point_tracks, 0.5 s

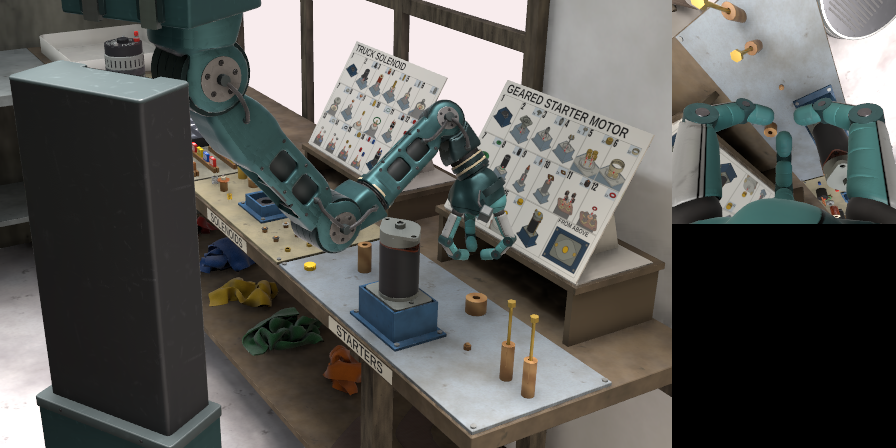R 237 56 1713, 0 91 41, -88 -20 44, 25, tips 0 -21 137, 18 10 136, -18 11 137. Base. Camera 951, 0 -92 -40
0: (476.3, 191.1, 1.664)
1: (484.6, 258.4, 1.703)
2: (460.3, 252.9, 1.723)
3: (0.000, -0.021, 0.137)
4: (0.018, 0.010, 0.136)
5: (-0.018, 0.011, 0.137)
base: (0.000, 0.000, 0.000)

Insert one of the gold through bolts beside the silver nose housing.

0: (506.6, 210.4, 1.624)
1: (512.4, 280.4, 1.658)
2: (491.9, 271.4, 1.688)
5: (-0.018, 0.010, 0.137)
